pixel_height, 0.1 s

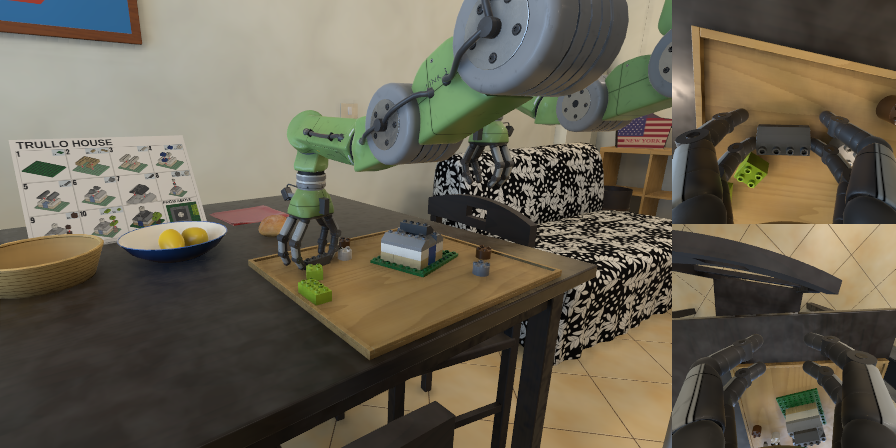R 387 151 999, 0 100 0, 54 0 -84, 45, tips 18 -31 147, 18 30 147, -18 30 147, -18 -30 146. L -57 277 775, -4 100 4, 72 0 69, 79, tips 18 47 147, 18 -48 147, -18 -38 147, -18 38 146. Base. Camera 303, 0 26 97, 100 1 0

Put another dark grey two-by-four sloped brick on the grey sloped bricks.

R484179152500500500499t500500500i500500500m500500500r500500500 L309255026500500500501t500500500i500500500m500514498r500487498
